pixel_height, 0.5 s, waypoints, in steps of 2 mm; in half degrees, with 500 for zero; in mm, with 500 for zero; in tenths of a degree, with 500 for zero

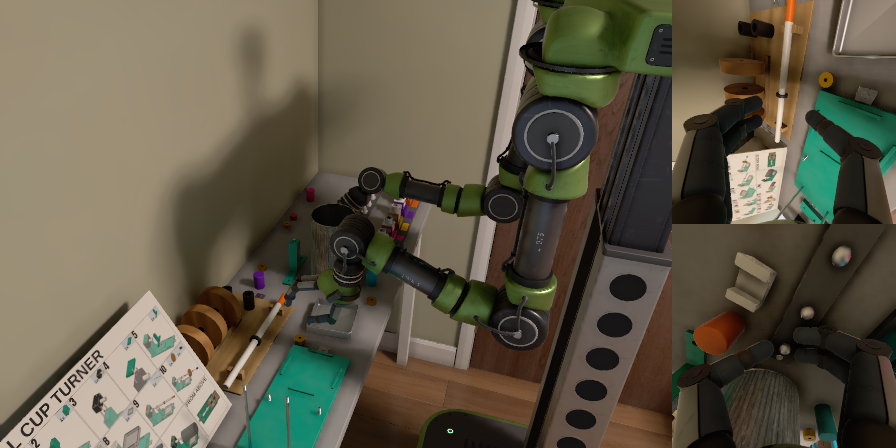R 26 938 1355, -8 100 -2, 97 8 21, 19, tips 0 -19 130, 12 17 130, -12 18 130. L -61 823 966, -67 71 21, 67 71 -21, 47, tips 0 33 145, 12 -31 147, -12 -31 147. Base. Camera 1751, 1 53 85, 100 -2 0

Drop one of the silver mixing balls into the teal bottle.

R339250407501500501488t500507500i500493500m500494500 L301308464500500500501t500500500i500499500m500499500
